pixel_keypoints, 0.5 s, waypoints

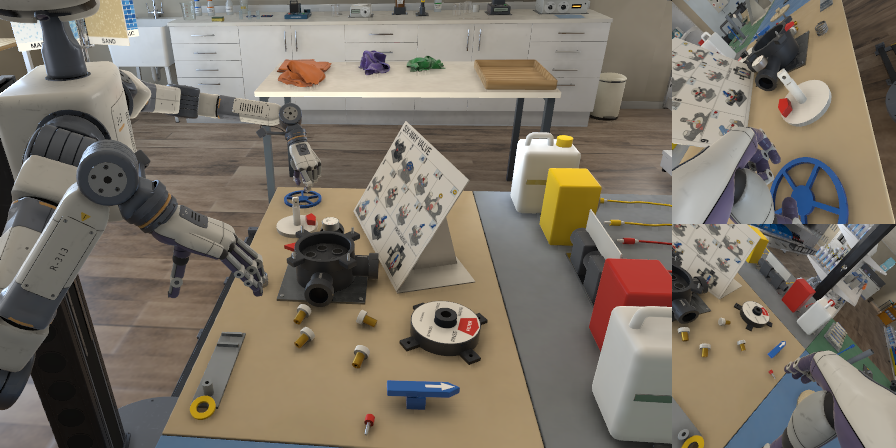R -176 89 797, 2 88 47, 98 -11 16, 96, tips 15 -12 123, 21 106 124, 4 106 125, -13 107 122, -28 104 102. L -101 -105 1657, 3 89 46, -44 -41 80, 27, tips 16 -18 107, 16 -76 107, 6 -44 74, -10 -40 66, -22 -39 59. Base. Camera 1552, -2 -88 -47

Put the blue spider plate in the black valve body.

R368481500 L463399514462449516468459511t500500499i500500500m500500500l500500500 B500500500
